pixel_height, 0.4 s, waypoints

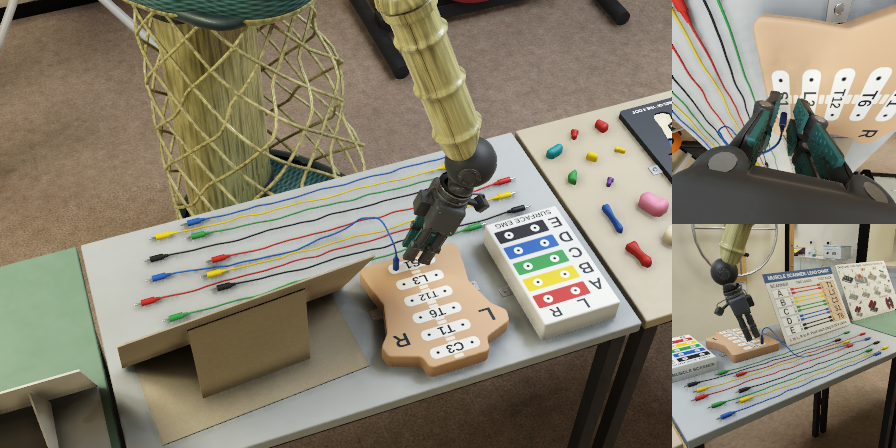R 119 1380 1178, -34 94 -1, -1 -1 -100, 20. Camera 1464, -2 74 67, 100 2 0

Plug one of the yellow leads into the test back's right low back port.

R427207117501491458500
